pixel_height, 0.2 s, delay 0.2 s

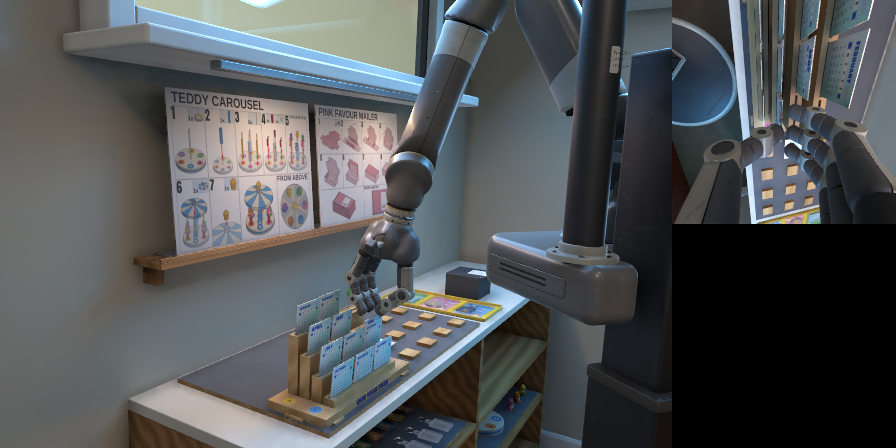R 89 318 1093, -19 97 13, -81 -22 54, 3, tips 0 -13 173, 30 13 177, 0 13 177, -30 12 177. Base. Camera 478, 0 14 99, 100 -3 0

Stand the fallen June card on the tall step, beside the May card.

R376303159500500500507t500495502i500503501m500502501r500504501 B500500500
